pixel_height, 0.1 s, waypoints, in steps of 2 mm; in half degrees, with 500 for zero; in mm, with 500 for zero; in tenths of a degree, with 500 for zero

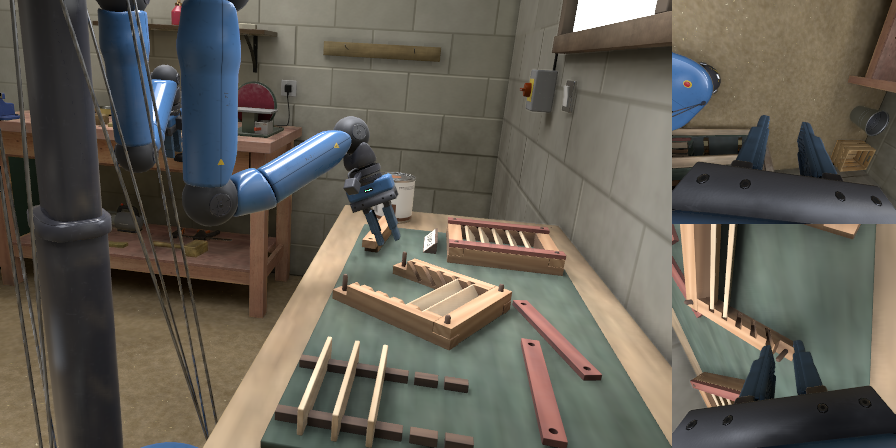R 129 349 1062, 40 90 -15, -89 42 17, 26. L -481 298 1631, -1 97 25, 19 -25 95, 37. Base. Camera 1388, 2 30 96, 100 -6 0

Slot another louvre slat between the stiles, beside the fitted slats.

R389239520499501504500 L173150545501500499501 B500500500
